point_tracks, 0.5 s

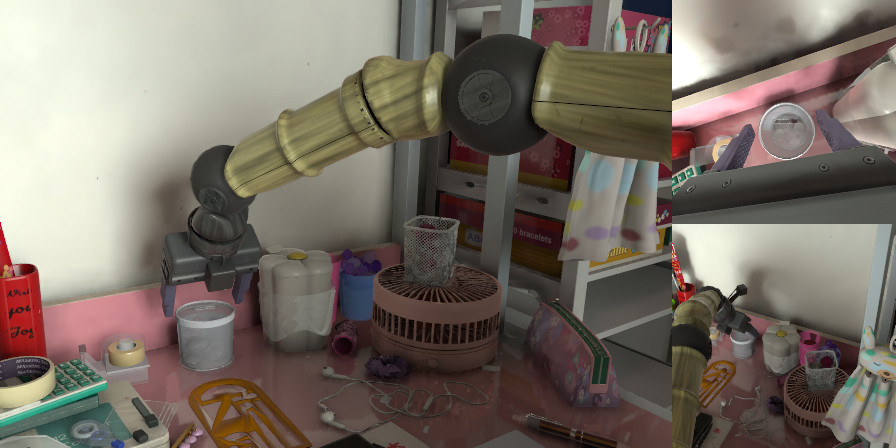R -179 102 836, -26 68 69, 89 -12 45, 86. Camera 394, 2 -97 -24
0: (213.5, 240.1, 0.754)
1: (163.6, 305.6, 0.813)
2: (240.2, 291.7, 0.860)

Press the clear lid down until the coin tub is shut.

0: (217.0, 234.1, 0.757)
1: (184.6, 298.5, 0.823)
2: (220.5, 292.0, 0.848)
